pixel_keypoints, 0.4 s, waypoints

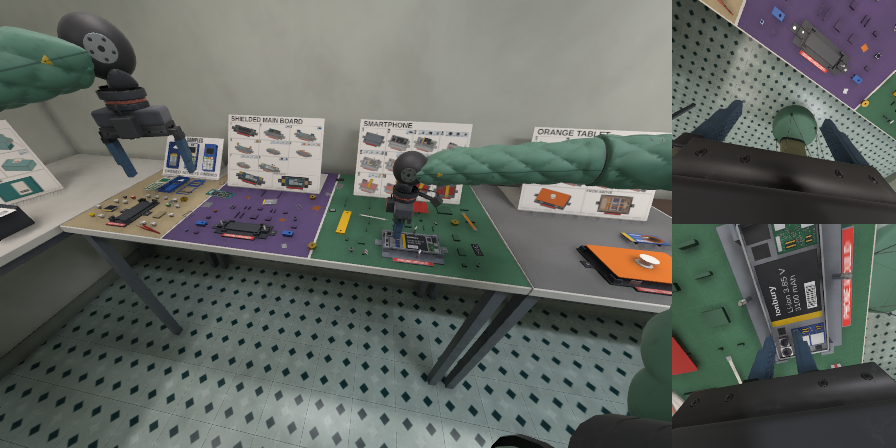R 190 23 701, 0 79 61, -18 60 -78, 25. L -386 -122 493, 0 79 61, 98 -10 14, 110. Base. Camera 487, 0 -79 -62

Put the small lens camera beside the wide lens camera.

R534466430530512434530524442 L295326500357413500293419500 B500500500
